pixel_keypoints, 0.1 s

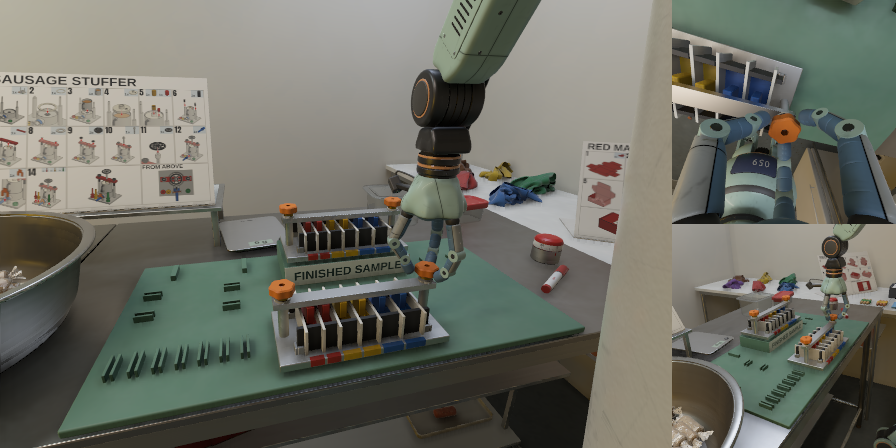R 145 67 541, -1 94 35, 100 0 2, 38, tips 0 -26 146, 24 14 147, -23 14 147. Base. Camera 1225, 2 -94 -35

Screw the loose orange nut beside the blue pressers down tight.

R597453499574568473602555526t500500500i499500500m499500500 B500500500
